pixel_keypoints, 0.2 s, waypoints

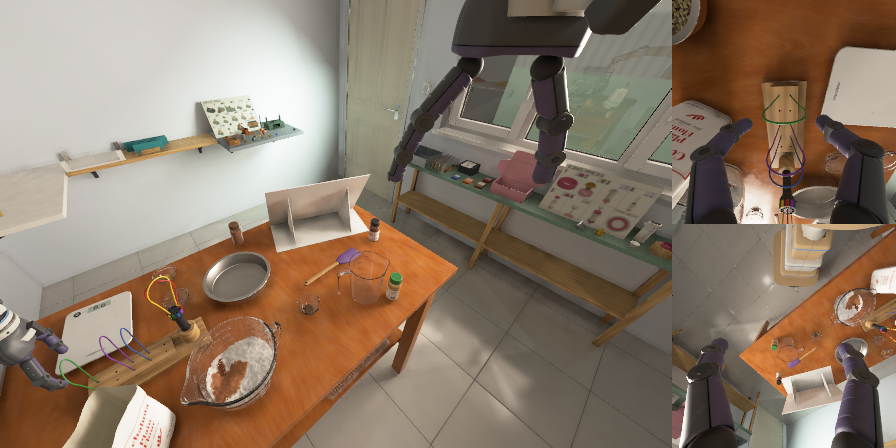R 136 -55 250, 0 79 61, -100 -2 2, 126, tips 0 -74 146, 0 74 147. L -594 304 534, 4 77 63, -65 -46 60, 75, tips 0 46 146, 0 -46 147. Base. Head 1 38. Camera 724, 0 -79 -62

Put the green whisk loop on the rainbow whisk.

R690185499706419499561416499i500500500 L189679535234692525233742535t500500500i500500500 B500500500
